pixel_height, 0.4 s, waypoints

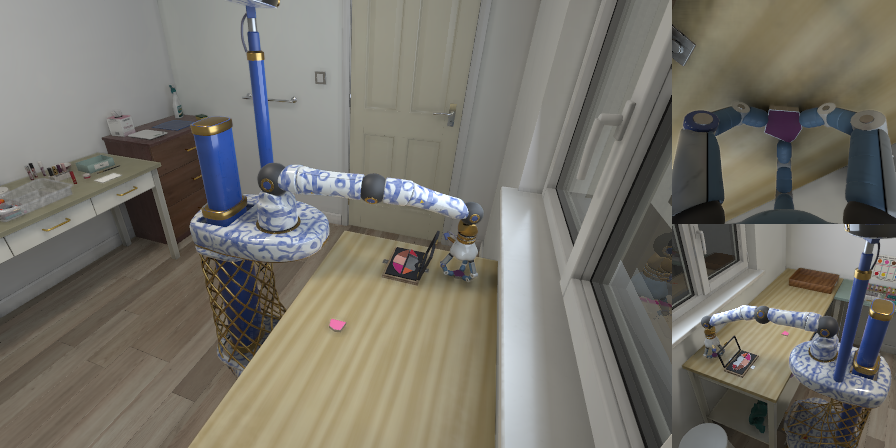R 434 806 1022, 1 100 0, 100 -1 -9, 37, tips 0 -27 133, 23 13 133, -22 13 133. Base. Camera 809, 0 50 87, 100 0 0

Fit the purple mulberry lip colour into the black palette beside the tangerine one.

R460249112501514501485t500502499i496498498m504498499 B500500500
